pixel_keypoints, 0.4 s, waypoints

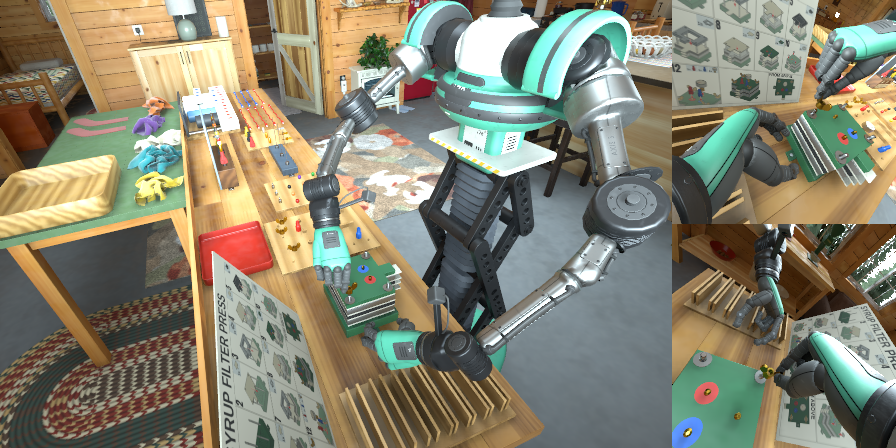R 13 138 793, 7 85 52, 16 51 -85, 0, tips 16 39 124, 18 52 126, 6 45 63, -10 43 55, -22 42 51. L 109 219 771, 1 -3 100, 96 -27 -2, 45, tips 15 -17 124, 24 -77 125, 7 -77 125, -10 -40 66, -21 -40 59. Base. Camera 719, -5 -81 -58

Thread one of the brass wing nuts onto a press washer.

R501530506504591506506600506t503512496i501487495m500500500r500500500l500500500 L558681500566644500534657500t500500500m500500500r500500500l500500499 B500500500
